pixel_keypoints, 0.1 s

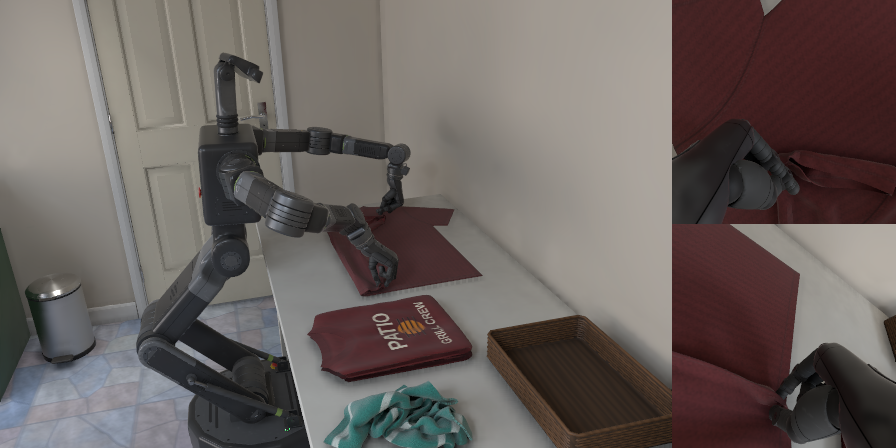R 134 168 1797, -3 93 36, 100 4 -4, 0, tips 15 37 124, 17 57 126, 6 44 70, -10 41 61, -21 40 55. L 159 -41 2264, -71 69 12, -68 -63 -39, 0, tips 9 -54 119, 20 -35 119, 6 -46 64, -10 -43 56, -22 -41 51. Base. Camera 1667, -7 -92 -38

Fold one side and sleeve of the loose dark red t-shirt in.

R548528500539585500552586500t499488500i497512499m500500502r500500502l500500504 L566447500t509483491i503515490m500500499r500500500l500500500 B500500500
